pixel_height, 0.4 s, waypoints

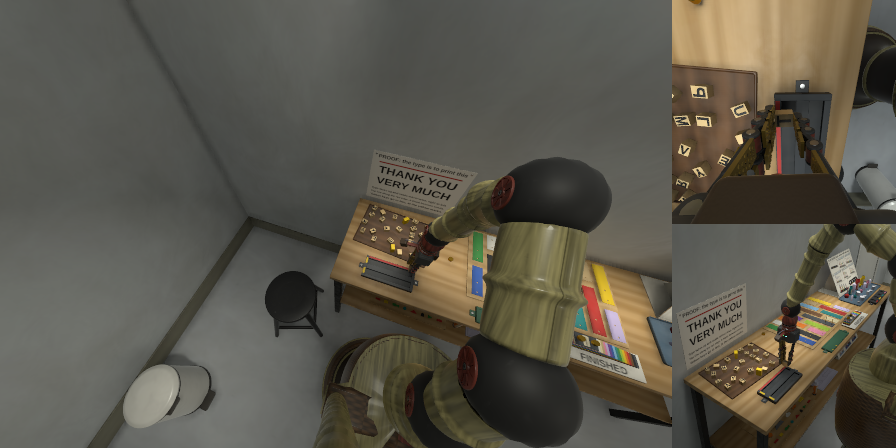R 319 878 360, 0 100 2, -31 2 -95, 25. Base. Camera 956, 0 84 55, 100 0 0

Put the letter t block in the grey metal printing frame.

R412268069499503499491 B500500500
